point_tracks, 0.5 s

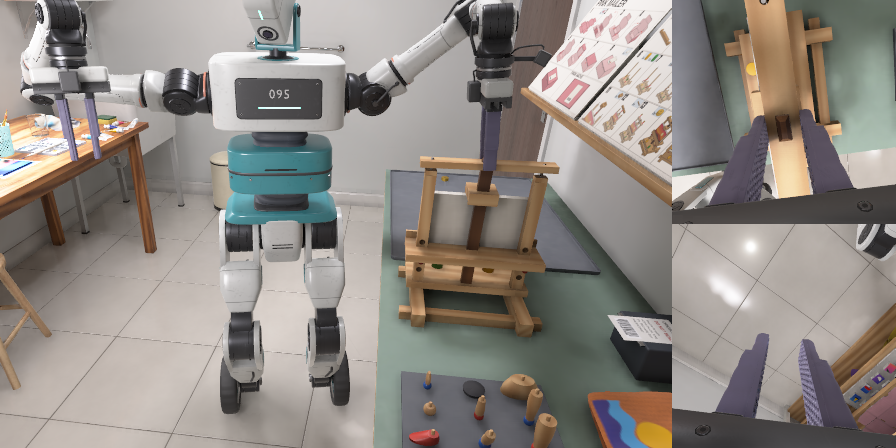R -507 -143 950, 2 95 32, 93 -13 34, 30. L 307 -127 947, 8 90 42, -11 43 -90, 31. Base. Camera 1379, 3 -90 -44
0: (73.2, 90.9, 0.912)
1: (70.9, 153.4, 0.941)
2: (98.6, 151.3, 0.959)
10: (490.7, 100.0, 0.896)
11: (489.2, 164.3, 0.924)
12: (484.7, 156.4, 0.970)
base: (0.000, 0.000, 0.000)

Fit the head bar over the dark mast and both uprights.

10: (489.9, 104.9, 0.901)
11: (487.0, 166.3, 0.942)
12: (485.1, 163.0, 0.961)
